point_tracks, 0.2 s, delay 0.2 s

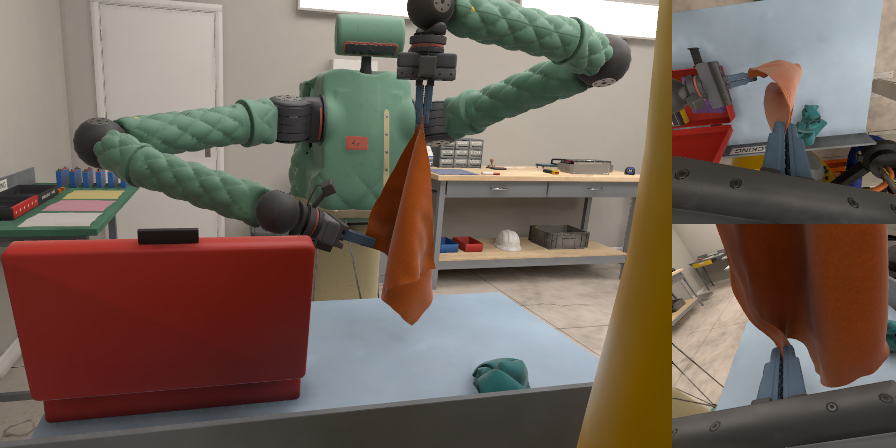R 69 36 1069, 89 29 36, 30 24 -92, 2. L 171 -210 994, -4 97 22, 99 6 -10, 2. Base. Camera 504, 4 -97 -22
0: (316.5, 223.9, 1.026)
1: (365.4, 238.8, 1.079)
2: (369.1, 241.5, 1.059)
10: (426.0, 53.3, 0.967)
11: (426.9, 117.2, 0.993)
12: (415.7, 116.8, 0.995)
base: (0.000, 0.000, 0.000)

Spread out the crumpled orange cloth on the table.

0: (306.2, 205.9, 1.006)
1: (353.2, 230.1, 1.060)
2: (356.3, 232.5, 1.041)
10: (434.8, 54.5, 0.965)
11: (434.4, 118.4, 0.994)
12: (424.7, 118.0, 0.991)
